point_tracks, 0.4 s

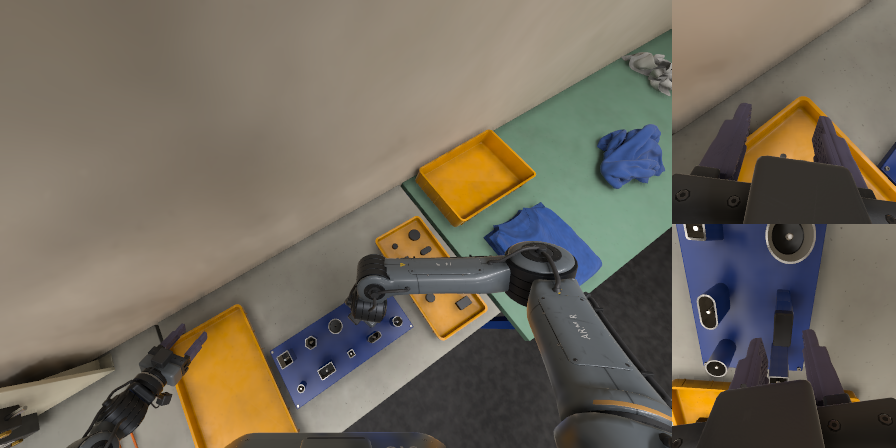R 72 253 775, 0 36 93, -73 -64 25, 35. L -405 310 738, 25 -47 85, 95 29 -11, 59. Base. Head 0 69. Camera 970, 0 -36 -93
0: (363.5, 305.9, 0.663)
1: (366.5, 315.1, 0.769)
2: (352.6, 301.8, 0.782)
10: (155.8, 374.0, 0.636)
11: (203.5, 337.8, 0.733)
12: (178.6, 328.3, 0.742)
base: (0.000, 0.000, 0.000)
head: (-0.001, 1.201)

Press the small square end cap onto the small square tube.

0: (365.0, 305.3, 0.664)
1: (362.6, 317.7, 0.766)
2: (359.1, 298.5, 0.786)
10: (155.9, 374.0, 0.636)
11: (203.5, 337.8, 0.733)
12: (178.7, 328.3, 0.742)
